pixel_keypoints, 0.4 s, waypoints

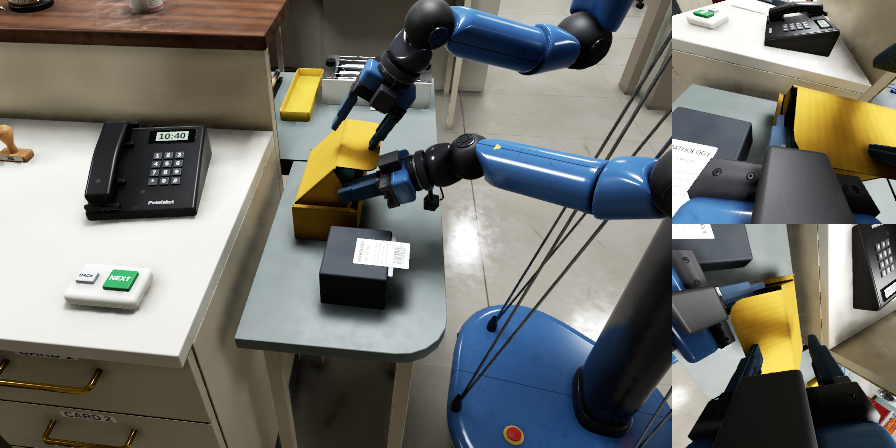R 36 -167 898, -48 62 62, -87 -44 -23, 66. L 19 -56 897, -90 25 35, 10 -67 73, 2. Base. Camera 657, -2 -75 -66

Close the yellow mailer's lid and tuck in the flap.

R554285503537379502498347503 L573425500510444507508463494 B500500500
